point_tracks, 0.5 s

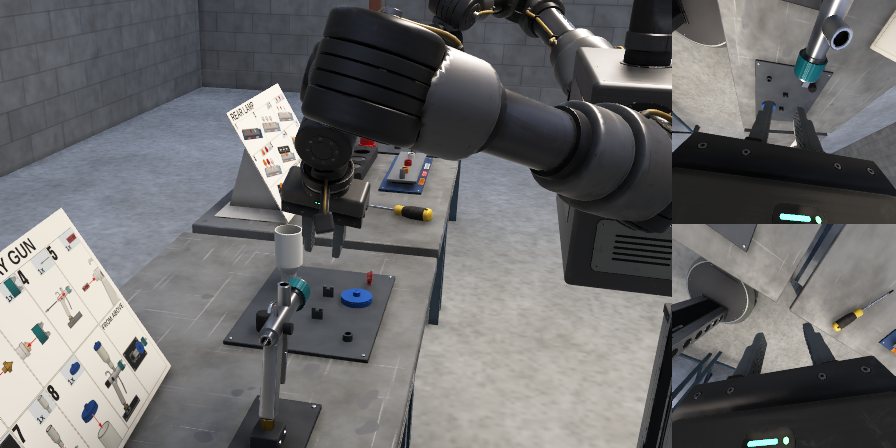R 203 -171 1503, -2 93 35, -54 -31 78, 52. L -18 30 1026, -4 69 73, -96 -22 15, 30. Base. Camera 624, 2 -93 -36
0: (435.6, 84.3, 1.460)
1: (443.0, 145.4, 1.474)
2: (420.9, 137.9, 1.531)
10: (325.4, 182.8, 0.939)
11: (305.8, 239.7, 1.030)
12: (339.3, 247.5, 1.022)
base: (0.000, 0.000, 0.000)

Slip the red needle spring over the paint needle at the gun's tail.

0: (435.6, 84.4, 1.460)
1: (443.1, 145.5, 1.474)
2: (421.0, 138.1, 1.531)
10: (343.8, 197.2, 1.077)
11: (328.3, 247.2, 1.168)
12: (358.2, 252.7, 1.160)
